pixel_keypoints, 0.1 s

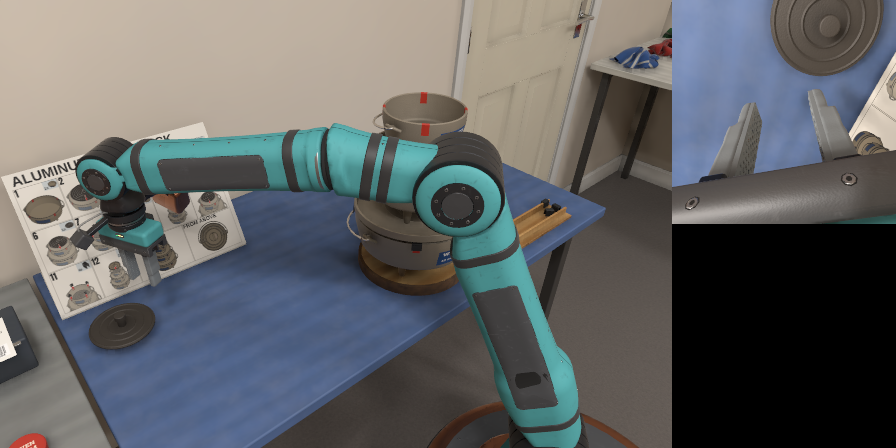R -356 95 986, 3 82 57, -91 -21 36, 40. Camera 762, -1 -82 -57

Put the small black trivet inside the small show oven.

R263528515290613511270596517
